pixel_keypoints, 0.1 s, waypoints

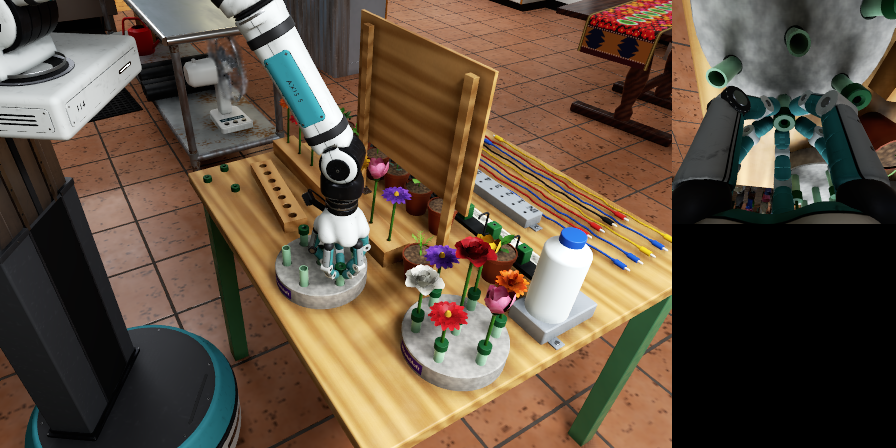R 9 86 1015, -1 79 62, 98 14 -16, 25, tips 0 -20 145, 20 -4 146, 12 17 146, -13 15 145, -18 -7 146. Base. Camera 1578, 1 -79 -61

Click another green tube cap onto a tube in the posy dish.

R505492500492560500516565500t500500501i500500500m500501500r500501500l500500500 B501500500
